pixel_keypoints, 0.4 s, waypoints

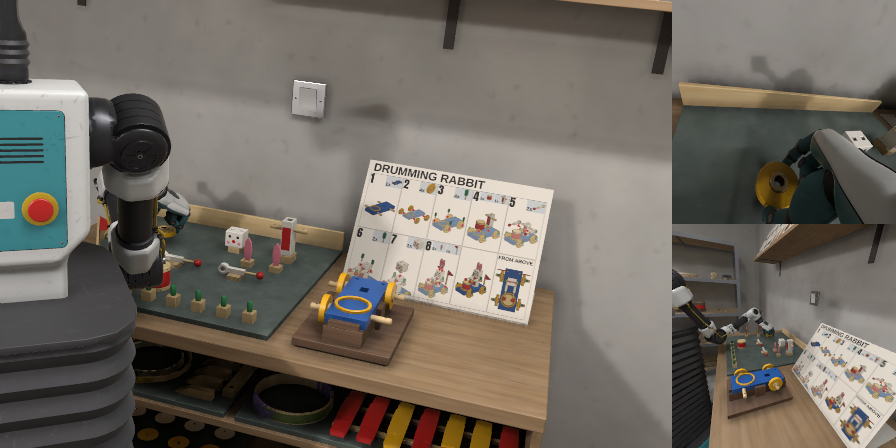R -411 15 1852, -28 81 51, 77 -13 63, 32, tips 16 15 124, 15 79 125, 6 45 63, -10 42 56, -22 42 51. Base. Camera 690, 9 -94 -32

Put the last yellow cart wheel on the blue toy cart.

R379436495345488490359494484t501521496i502481496m500500500r500500500l501500500 B500500500
